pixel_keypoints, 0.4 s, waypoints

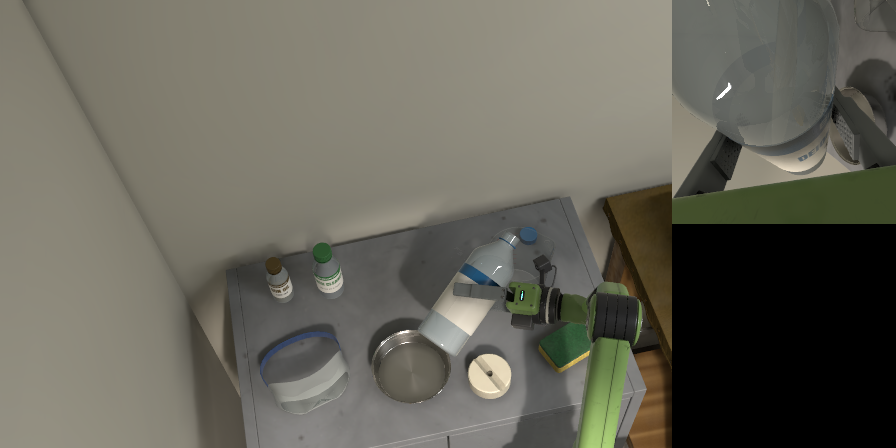R 228 127 1601, -92 -9 38, 34 30 89, 79. Camera 1605, -12 -55 -83

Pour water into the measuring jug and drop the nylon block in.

R698622500626598498634619495
